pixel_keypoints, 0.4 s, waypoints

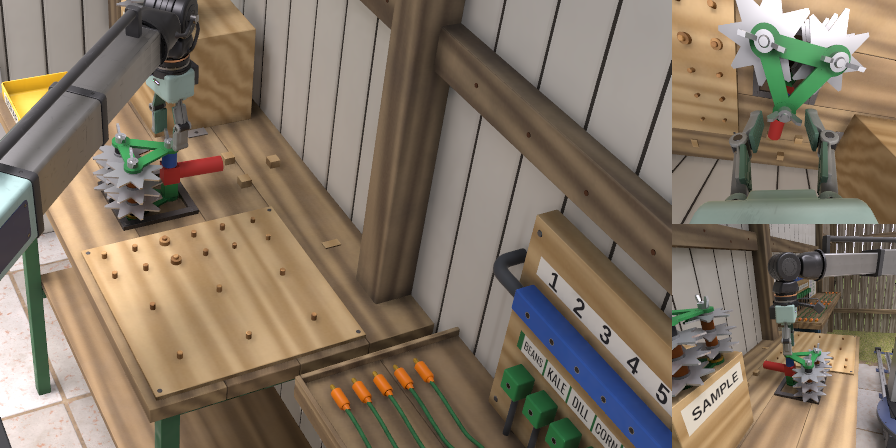R -282 -154 1903, -9 78 61, -63 -52 57, 51. Base. Camera 1184, 10 -78 -62

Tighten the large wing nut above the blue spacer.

R334273500345371507324357494 B500500500
